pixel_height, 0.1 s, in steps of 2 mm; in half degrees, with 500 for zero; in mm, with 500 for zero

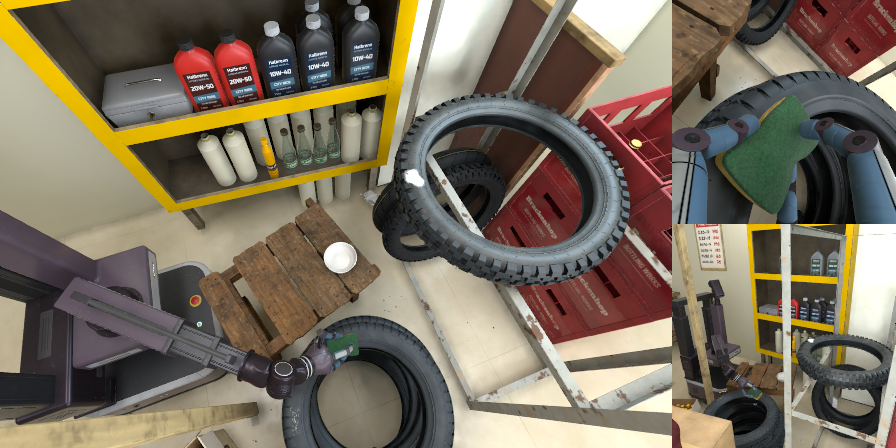R 5 1088 131, 67 63 40, 56 -6 -83, 46, tips 0 -35 147, 22 12 147, -25 20 148. Camera 1553, -2 89 46, 100 2 0

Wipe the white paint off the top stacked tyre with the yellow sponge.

R336344234491495492485t500503499i500500500m503492499
